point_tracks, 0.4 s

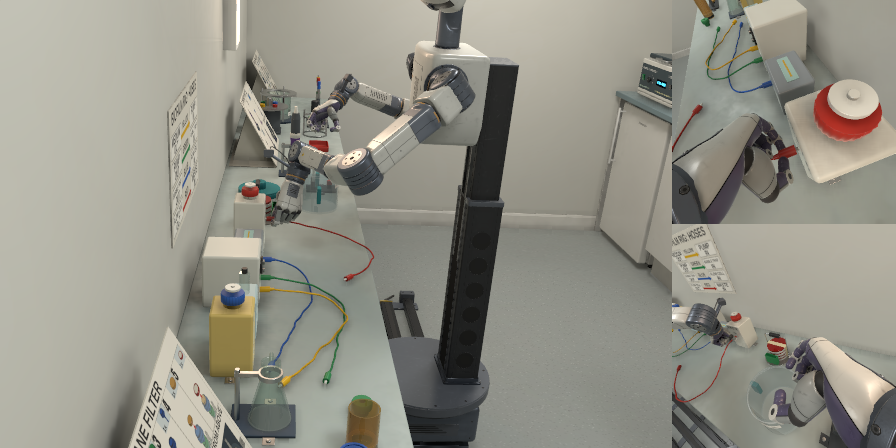R -37 -311 2473, 12 92 -38, -97 3 -23, 21, tips 17 22 106, 17 72 108, 6 43 74, -10 40 66, -22 39 60. L -189 -4 2157, -44 74 51, -7 -59 80, 1, tips 16 -35 105, 18 -58 107, 7 -45 62, -10 -43 56, -22 -42 51. Base. Camera 870, 6 -93 -37
0: (320.1, 102.2, 2.518)
1: (329.9, 132.2, 2.478)
2: (318.3, 132.2, 2.468)
3: (0.017, 0.022, 0.106)
4: (0.017, 0.072, 0.108)
5: (0.006, 0.043, 0.074)
6: (-0.010, 0.040, 0.066)
7: (-0.022, 0.039, 0.060)
10: (288.1, 190.9, 2.095)
11: (271.8, 219.5, 2.165)
12: (271.8, 223.6, 2.148)
13: (0.016, -0.035, 0.105)
14: (0.018, -0.058, 0.107)
15: (0.007, -0.045, 0.062)
16: (-0.010, -0.043, 0.056)
17: (-0.022, -0.042, 0.051)
base: (0.000, 0.000, 0.000)

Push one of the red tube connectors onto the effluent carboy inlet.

0: (319.2, 102.6, 2.519)
1: (329.1, 132.6, 2.478)
2: (317.4, 132.6, 2.469)
4: (0.016, 0.072, 0.108)
5: (0.006, 0.043, 0.075)
7: (-0.021, 0.039, 0.060)
10: (283.4, 189.9, 2.096)
11: (267.0, 218.4, 2.166)
12: (266.9, 222.4, 2.150)
13: (0.022, -0.059, 0.090)
14: (0.024, -0.032, 0.088)
15: (0.007, -0.045, 0.063)
base: (0.000, 0.000, -0.001)
